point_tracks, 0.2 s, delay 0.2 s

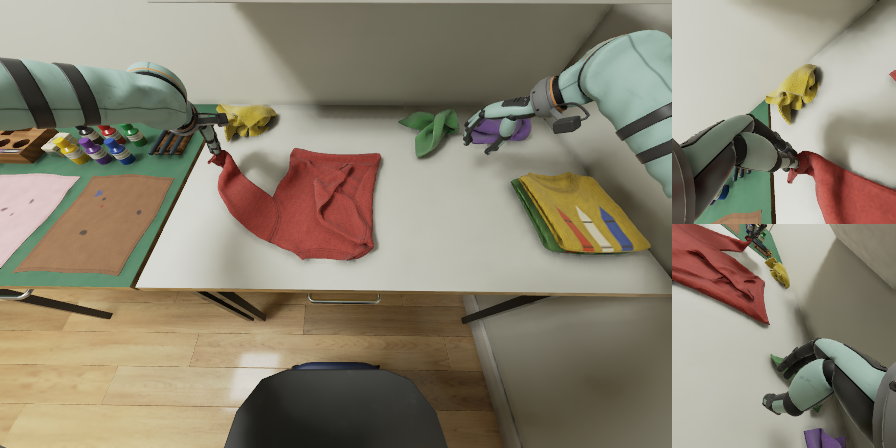R 317 -176 496, 0 53 85, -72 -59 37, 33, tips 13 16 104, 17 62 106, 3 62 105. L -294 -184 547, 0 53 85, 30 81 -51, 0, tips 14 -34 106, 18 -43 106, 4 -34 101. Base. Head 0 41. Camera 1220, 0 -53 -85
0: (514.7, 87.1, 0.395)
1: (489.5, 149.3, 0.486)
2: (466.7, 138.3, 0.506)
3: (0.013, 0.016, 0.104)
4: (0.017, 0.062, 0.106)
5: (0.003, 0.062, 0.105)
10: (187.2, 98.7, 0.446)
11: (214.8, 150.5, 0.542)
12: (214.6, 145.2, 0.553)
13: (0.014, -0.034, 0.106)
14: (0.018, -0.043, 0.106)
15: (0.004, -0.034, 0.101)
base: (0.000, 0.000, 0.000)
head: (0.001, 0.722)

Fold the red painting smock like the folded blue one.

0: (514.8, 87.1, 0.395)
1: (489.6, 149.3, 0.486)
2: (466.8, 138.3, 0.506)
5: (0.003, 0.063, 0.105)
10: (195.2, 82.4, 0.415)
11: (222.9, 140.4, 0.512)
12: (222.5, 135.1, 0.522)
13: (0.019, -0.079, 0.076)
14: (0.014, -0.013, 0.087)
15: (0.005, -0.028, 0.096)
head: (0.000, 0.722)
